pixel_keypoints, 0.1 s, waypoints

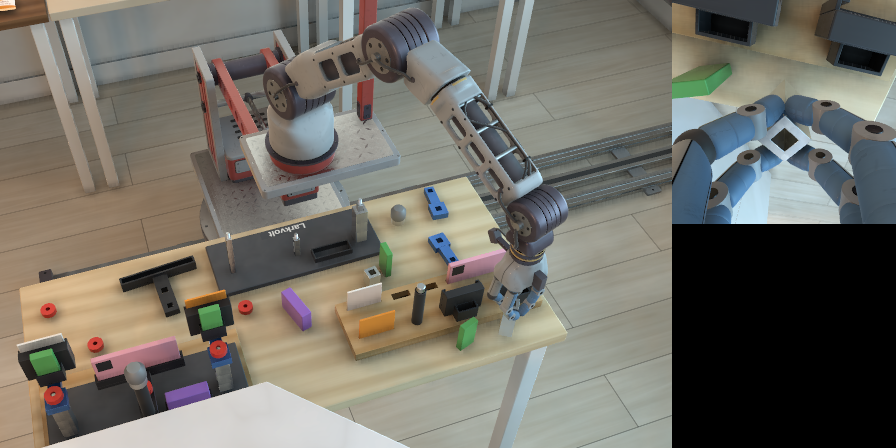R 330 152 1496, 0 68 74, 84 -40 37, 0, tips 19 -6 146, 18 8 146, -18 7 146, -18 -7 146. Base. Camera 1311, 0 -67 -74

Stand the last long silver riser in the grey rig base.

R686527471671595473679588473t499512494i500483491m500482490r500519490 B500500500
